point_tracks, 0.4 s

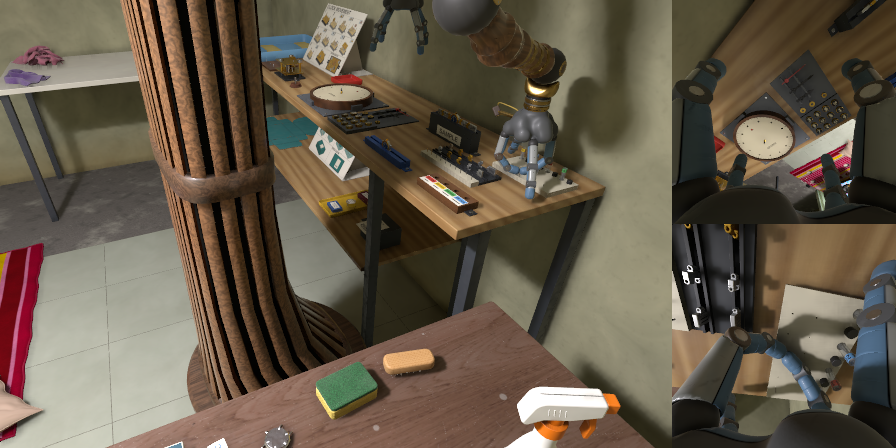R 496 -137 1180, 0 84 55, 98 10 -14, 0, tips 0 -9 163, 137 0 165, 0 10 163, -139 0 163. L 220 -620 1493, -1 84 55, 50 48 -72, 195, tips 0 110 179, 110 0 179, 0 -110 179, -110 0 179. Base. Camera 1447, 0 -84 -55
0: (528.7, 130.3, 1.114)
1: (514.0, 172.2, 1.182)
2: (521.7, 172.8, 1.179)
3: (0.000, -0.009, 0.163)
4: (0.137, 0.000, 0.165)
5: (0.000, 0.010, 0.163)
6: (-0.139, 0.000, 0.163)
10: (402.2, 3.4, 1.427)
11: (419.1, 48.3, 1.415)
12: (380.9, 37.0, 1.571)
13: (0.000, 0.110, 0.179)
14: (0.110, 0.000, 0.179)
15: (0.000, -0.110, 0.179)
16: (-0.110, 0.000, 0.179)
base: (0.000, 0.000, 0.000)

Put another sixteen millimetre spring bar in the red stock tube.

0: (533.8, 117.7, 1.096)
1: (518.6, 160.9, 1.164)
2: (526.4, 161.5, 1.161)
3: (0.000, -0.008, 0.162)
4: (0.142, 0.000, 0.160)
5: (0.000, 0.009, 0.162)
6: (-0.139, 0.000, 0.162)
10: (402.1, 3.4, 1.427)
11: (419.0, 48.3, 1.415)
12: (380.8, 37.0, 1.571)
